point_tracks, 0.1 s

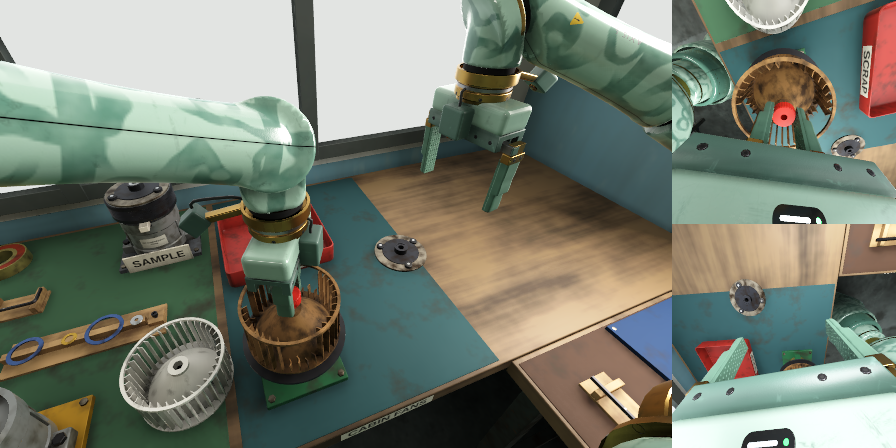R 175 -62 457, 0 78 63, 50 54 -67, 110. L -61 94 413, 0 78 63, 13 -63 77, 28. Base. Camera 1341, 0 -78 -63
0: (479.9, 94.8, 0.382)
1: (425.0, 161.9, 0.501)
2: (493.9, 202.8, 0.413)
10: (277.9, 223.8, 0.337)
11: (292.7, 280.7, 0.432)
12: (283.5, 310.3, 0.395)
base: (0.000, 0.000, 0.000)

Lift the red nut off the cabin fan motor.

0: (479.5, 94.8, 0.382)
1: (424.8, 161.9, 0.501)
2: (493.5, 202.8, 0.414)
10: (276.7, 223.7, 0.335)
11: (288.4, 288.3, 0.420)
12: (287.7, 300.9, 0.404)
